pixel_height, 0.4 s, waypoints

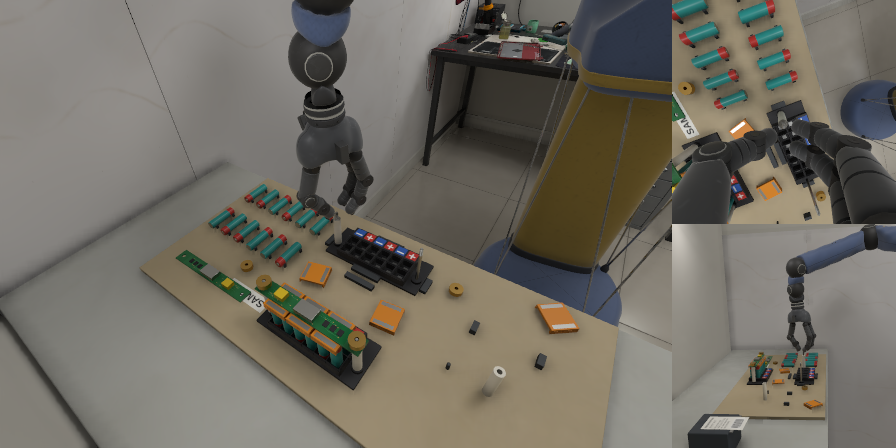R -18 399 489, 5 100 5, 86 -7 50, 17, tips 0 -20 176, 15 19 178, -15 18 178. Base. Camera 529, -3 67 74, 100 5 0

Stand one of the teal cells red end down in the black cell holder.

R333198146499499500544t500474500i500523500m500524500 B500500500
